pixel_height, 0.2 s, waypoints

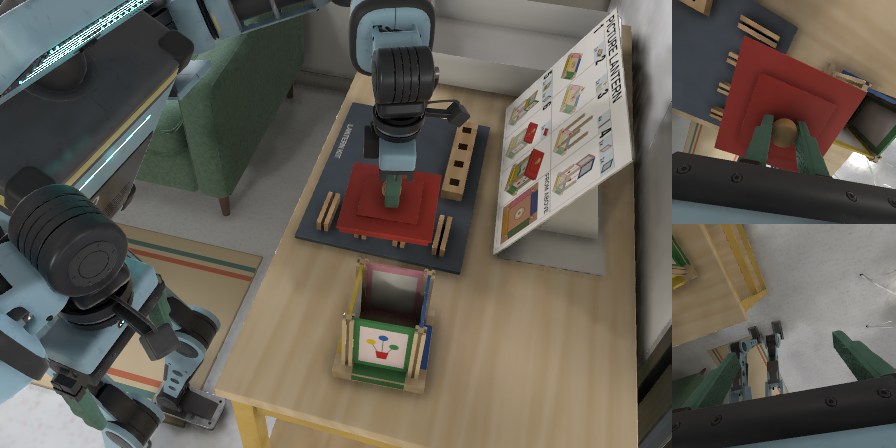R -215 613 340, 0 100 0, -39 0 -92, 110. L 84 702 686, 0 100 0, -4 0 -100, 26. Base. Camera 904, 0 75 66, 100 0 0

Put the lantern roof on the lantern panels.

R128368292 L391203201500500500474 B500500500
